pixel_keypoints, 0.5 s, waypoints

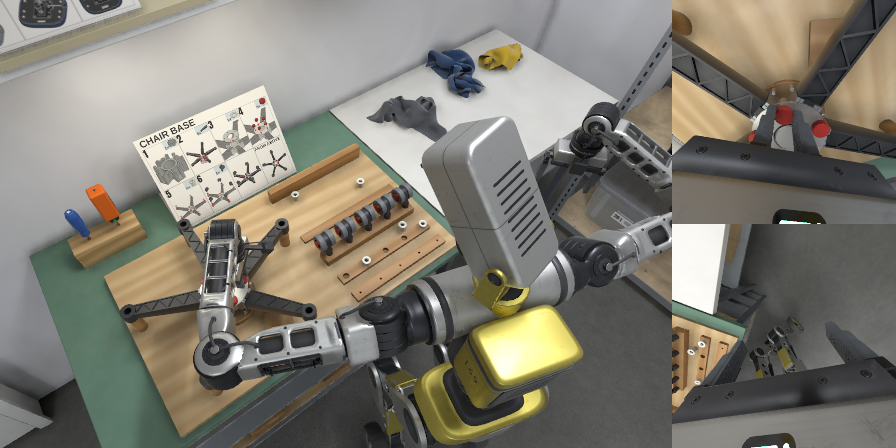R 582 -107 1136, 0 58 81, 96 23 -17, 110. L -243 141 1138, 1 58 81, -10 81 -58, 24. Base. Camera 1124, -1 -58 -81

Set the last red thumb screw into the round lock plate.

R744387500 L396543501400583508411575493
